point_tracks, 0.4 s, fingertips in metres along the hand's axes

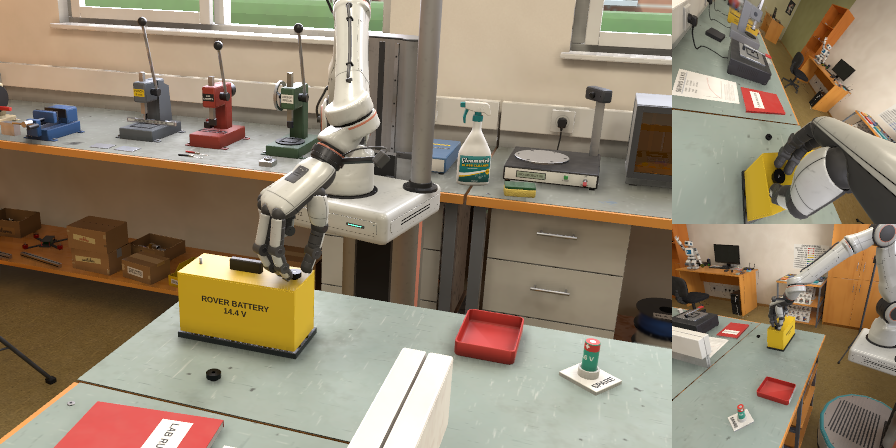R -74 76 1370, -1 95 32, -84 16 -52, 26, tips 22 43 176, 34 90 178, 9 90 178, -14 58 87, -32 57 78. Base. Camera 686, 2 -94 -33
0: (294.0, 201.3, 1.332)
1: (305.1, 262.3, 1.382)
2: (283.3, 267.1, 1.358)
3 thumb: (0.022, 0.043, 0.176)
4 index: (0.034, 0.090, 0.178)
5 middle: (0.009, 0.090, 0.178)
6 ring: (-0.014, 0.058, 0.087)
7 little: (-0.032, 0.057, 0.078)
base: (0.000, 0.000, 0.000)

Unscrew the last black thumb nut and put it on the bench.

0: (294.4, 201.8, 1.328)
1: (307.2, 266.3, 1.363)
2: (281.9, 264.0, 1.372)
3 thumb: (0.022, 0.043, 0.177)
6 ring: (-0.014, 0.058, 0.091)
7 little: (-0.030, 0.055, 0.083)
